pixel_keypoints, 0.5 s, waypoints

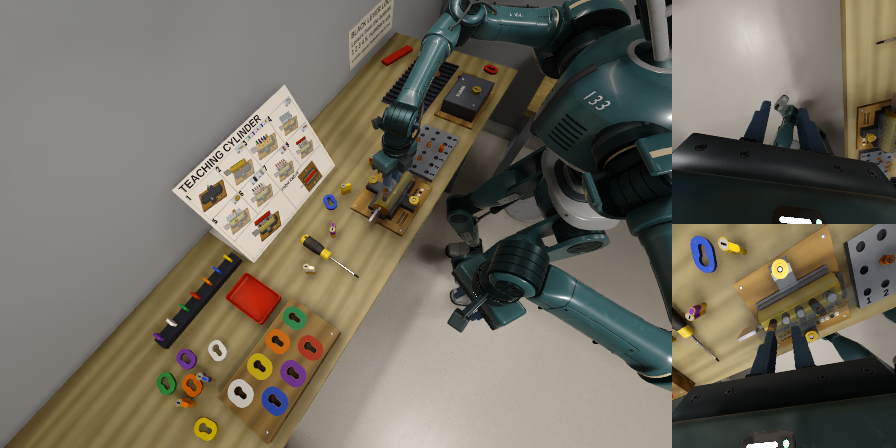R 150 -123 823, 7 46 88, 75 -61 26, 21. L 256 156 586, 7 47 88, -44 -78 45, 36. Base. Camera 823, -7 -46 -88

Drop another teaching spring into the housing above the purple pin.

R594322605581376592590365591 L654591500 B500500500
